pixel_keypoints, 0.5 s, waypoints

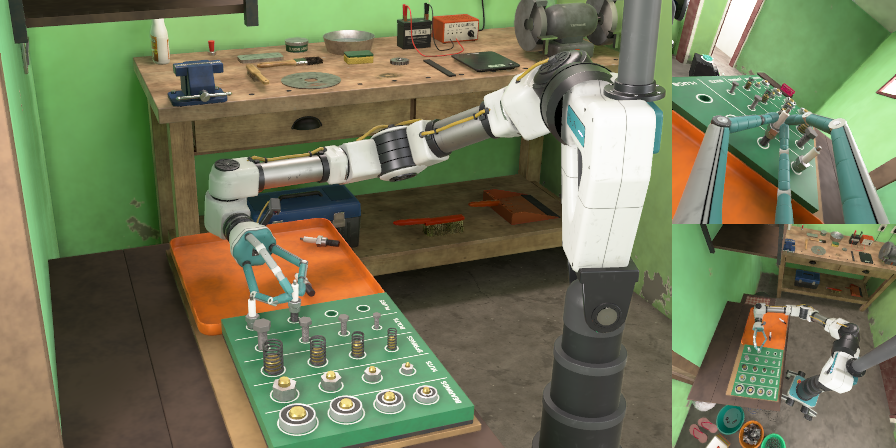R -75 113 1505, 46 47 -75, -88 11 -47, 6, tips 0 -15 198, 6 4 197, -5 3 196. Base. Camera 825, -1 -91 -41

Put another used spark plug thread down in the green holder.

R425555503459607502449610504t499518493i500488498m505488496 B500500500
